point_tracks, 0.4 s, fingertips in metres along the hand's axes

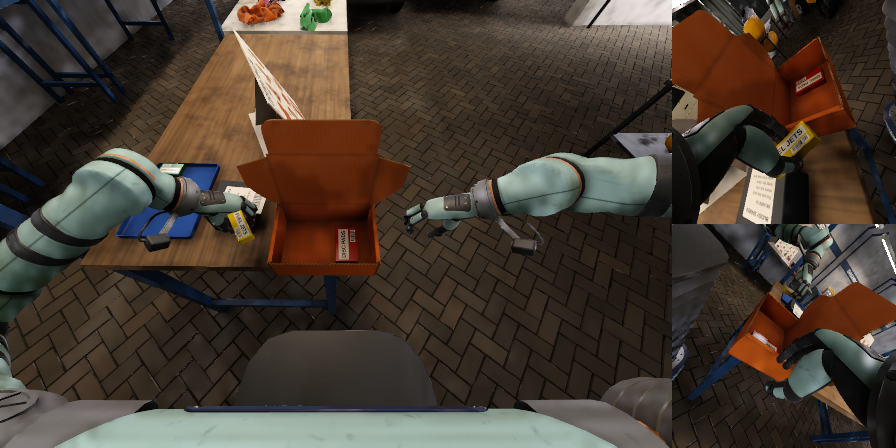R 175 14 458, -13 49 86, -96 -29 1, 29, tips 13 18 104, 18 60 105, 4 60 105. L -204 3 479, -1 51 86, -87 42 -26, 25, tips 13 -19 104, 17 -57 105, 3 -57 105. Base. Head 0 50. Camera 1336, 0 -52 -86
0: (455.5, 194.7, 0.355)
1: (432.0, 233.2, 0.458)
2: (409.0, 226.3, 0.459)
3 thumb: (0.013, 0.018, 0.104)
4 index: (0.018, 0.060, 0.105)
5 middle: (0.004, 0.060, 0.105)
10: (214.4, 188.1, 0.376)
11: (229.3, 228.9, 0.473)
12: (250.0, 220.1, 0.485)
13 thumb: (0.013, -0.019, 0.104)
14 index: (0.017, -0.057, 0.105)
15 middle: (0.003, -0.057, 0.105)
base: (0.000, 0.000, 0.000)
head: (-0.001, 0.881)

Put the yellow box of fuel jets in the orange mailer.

0: (455.5, 195.1, 0.355)
1: (432.1, 233.4, 0.458)
2: (408.9, 226.5, 0.459)
3 thumb: (0.012, 0.018, 0.104)
4 index: (0.017, 0.061, 0.105)
10: (252.9, 188.3, 0.383)
11: (262.9, 225.3, 0.484)
12: (277.0, 222.8, 0.487)
13 thumb: (0.014, -0.033, 0.101)
14 index: (0.017, -0.049, 0.103)
15 middle: (0.004, -0.052, 0.103)
